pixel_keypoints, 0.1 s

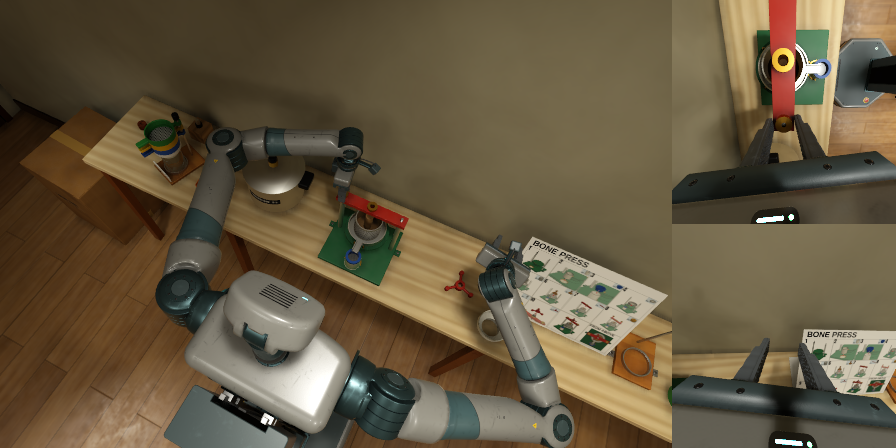R 503 63 1190, 46 -32 83, 81 54 -24, 53. L 26 -103 1351, -5 46 89, -31 84 -45, 39. Base. Camera 1411, 5 -45 -89

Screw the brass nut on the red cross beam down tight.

R665555500 L510421500505460503509445497 B500500500
